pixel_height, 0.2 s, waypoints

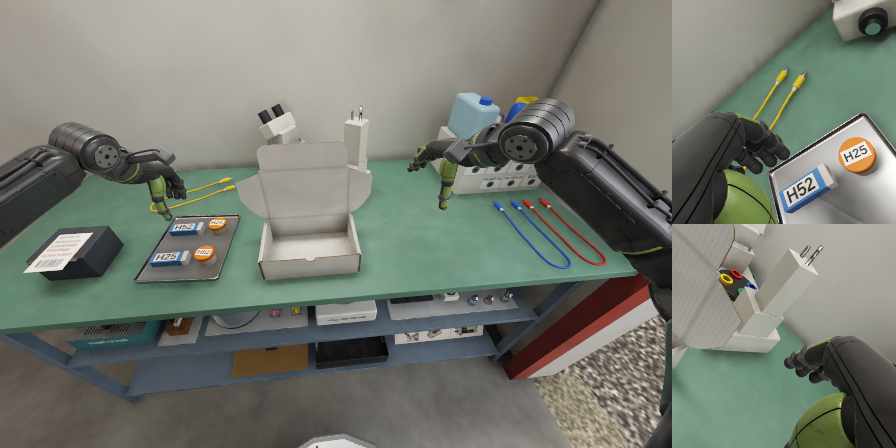R 198 307 461, -9 98 19, -35 -21 91, 96, tips 15 -12 123, 21 106 124, 4 106 125, -13 107 122, -28 104 102. L -392 381 486, 0 100 0, 8 0 -100, 65, tips 15 -6 125, 21 -86 125, 4 -88 125, -12 -88 121, -27 -87 110. Base. Camera 518, 0 68 74, 100 0 0

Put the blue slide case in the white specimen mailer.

R427184210501500499500t500500500i500500500m500500500r500500500l500500500 L171212097500498500493t500496500i500505500m500505500r500505500l499502500 B500500500
